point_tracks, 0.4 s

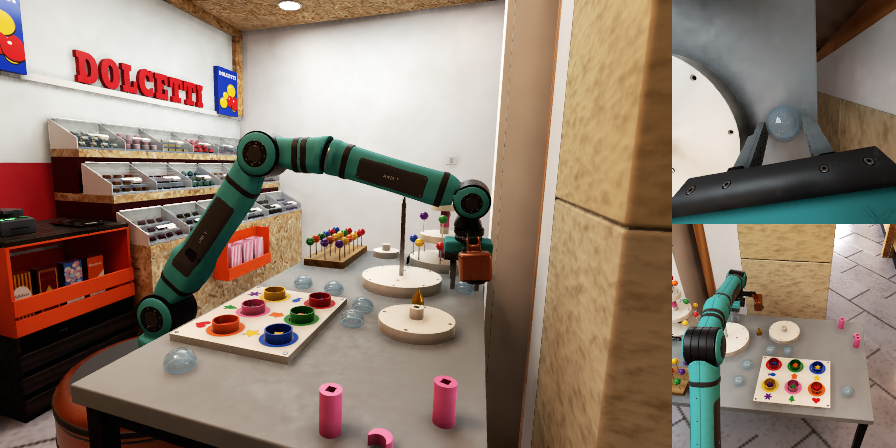R 327 154 993, 2 96 29, 98 5 -21, 47. Camera 1101, 1 -99 -15
0: (467.2, 239.1, 0.957)
1: (449.7, 282.4, 1.000)
2: (477.1, 284.5, 0.986)

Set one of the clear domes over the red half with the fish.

0: (470.3, 233.3, 0.934)
1: (450.5, 278.6, 0.967)
2: (475.5, 279.5, 0.969)
